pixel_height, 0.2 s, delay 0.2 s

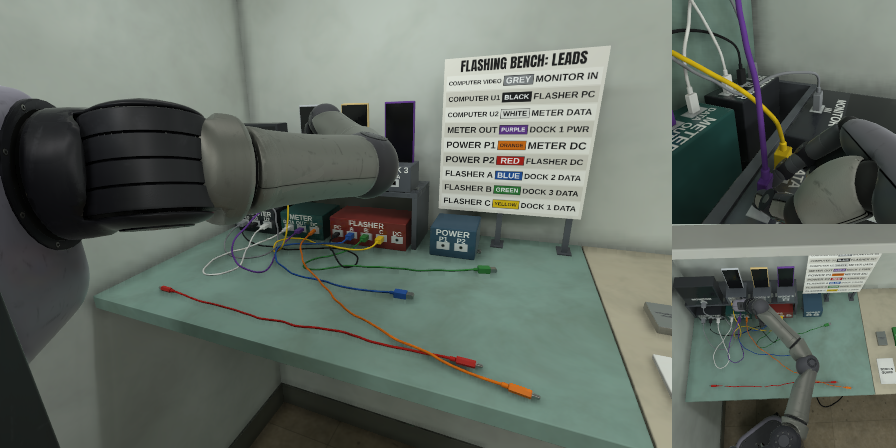R -77 192 930, 23 76 60, -93 0 36, 1, tips 14 30 104, 13 49 106, 5 38 53, -8 36 47. Base. Camera 362, -2 33 95, 100 5 0

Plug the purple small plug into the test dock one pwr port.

R310177167500501500500t502529486i506470484m500500500r500500501 B500500500
